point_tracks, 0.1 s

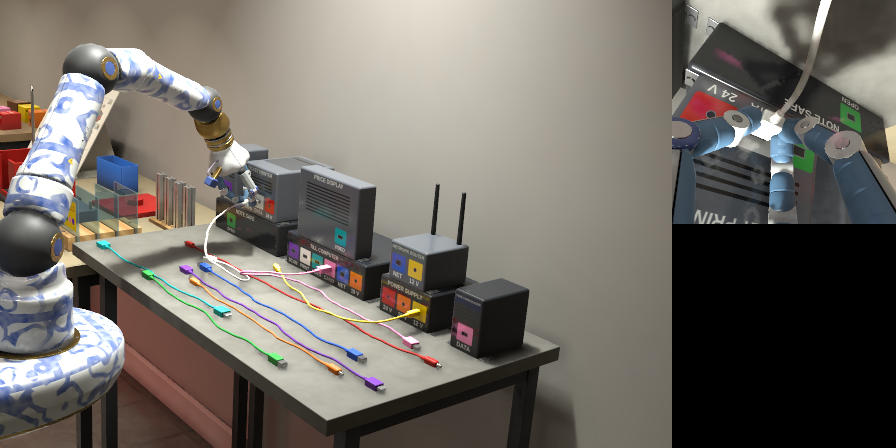R -204 -58 2058, 28 76 59, -65 -31 70, 8, tips 0 -26 145, 3 1 146, -7 2 147. Base. Camera 653, 6 -96 -28
0: (225.3, 153.9, 1.988)
1: (247.5, 198.8, 2.048)
2: (240.2, 195.2, 2.068)
3: (0.000, -0.026, 0.145)
4: (0.003, 0.001, 0.146)
5: (-0.007, 0.002, 0.147)
base: (0.000, 0.000, 0.000)

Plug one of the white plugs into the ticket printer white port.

0: (224.9, 154.1, 1.987)
1: (249.8, 200.2, 2.041)
2: (237.5, 194.2, 2.074)
3: (0.000, 0.000, 0.132)
4: (-0.029, -0.017, 0.115)
5: (0.029, -0.017, 0.114)
